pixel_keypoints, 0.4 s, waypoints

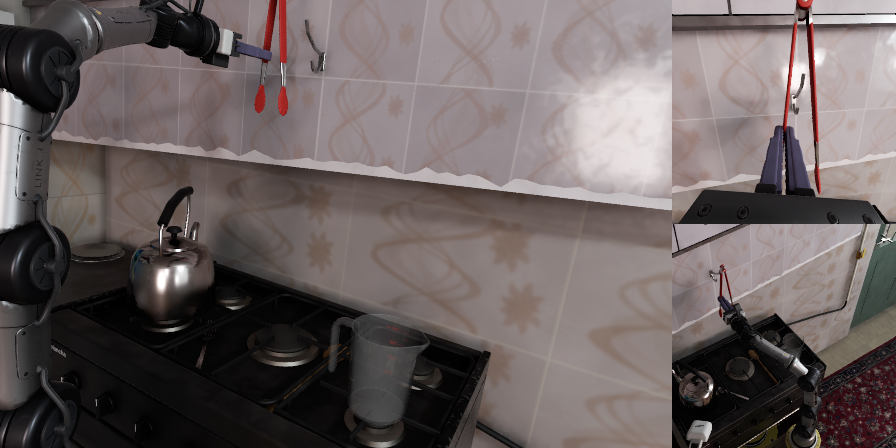R -145 -336 858, 55 -12 83, 81 32 -49, 3. Camera 507, 11 -97 -22

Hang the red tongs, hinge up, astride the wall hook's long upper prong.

R412240556450256548456259552
